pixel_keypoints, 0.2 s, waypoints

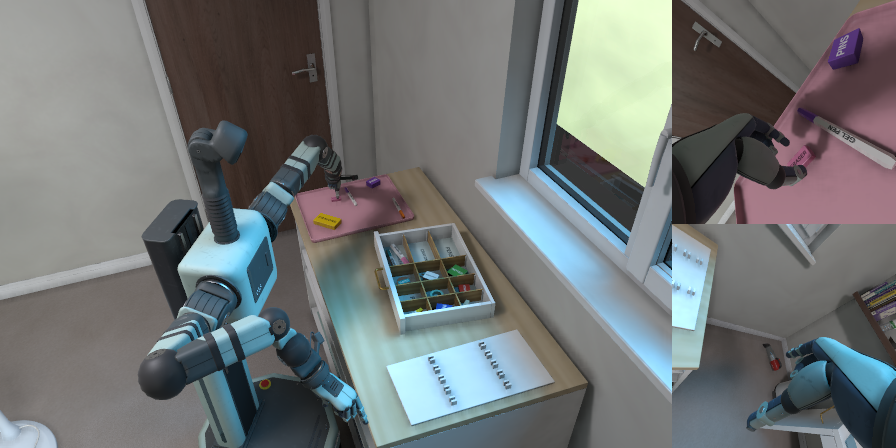R 20 412 1166, 9 79 60, 87 23 -44, 61, tips 13 -11 103, 12 90 104, 5 37 62, -8 34 55. L 4 -130 2228, 8 79 61, 13 59 -79, 20, tips 13 -16 104, 13 -62 105, 5 -37 62, -8 -34 56. Base. Camera 2025, -9 -79 -60

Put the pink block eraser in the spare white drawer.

R503728500493769499523788501t500500500i500500500m500500500r500501500 L497421505500460507500454502t500499500i500501500m499500500r500500499 B500500500
